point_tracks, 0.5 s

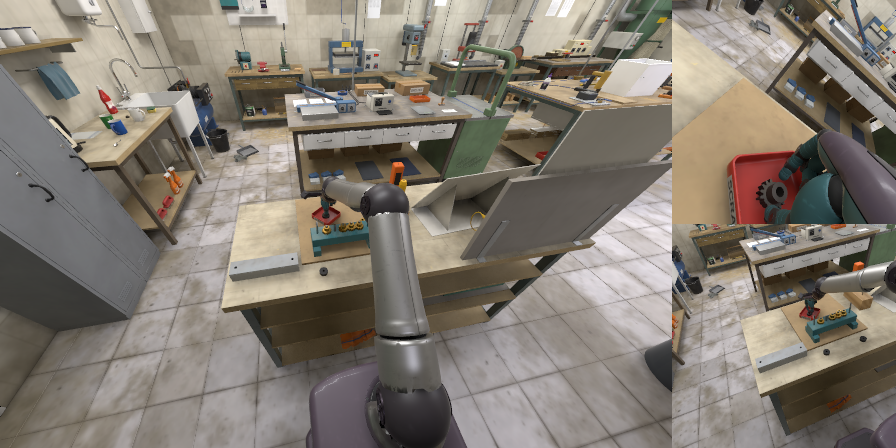R -47 -55 1014, 0 72 69, -19 -68 71, 18, tips 15 24 124, 15 69 125, 7 44 64, -10 41 58, -22 41 53. Base. Camera 709, 0 -72 -69
0: (323.8, 188.9, 0.931)
1: (325.3, 213.5, 1.000)
2: (324.0, 208.2, 1.027)
3: (0.015, 0.024, 0.124)
4: (0.015, 0.069, 0.125)
5: (0.007, 0.044, 0.064)
6: (-0.010, 0.041, 0.058)
7: (-0.022, 0.041, 0.053)
base: (0.000, 0.000, 0.000)

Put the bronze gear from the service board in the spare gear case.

0: (324.8, 185.2, 0.916)
1: (326.5, 210.6, 0.985)
2: (324.9, 205.0, 1.013)
3: (0.015, 0.023, 0.124)
4: (0.015, 0.071, 0.126)
5: (0.007, 0.044, 0.072)
6: (-0.010, 0.040, 0.064)
7: (-0.021, 0.039, 0.058)
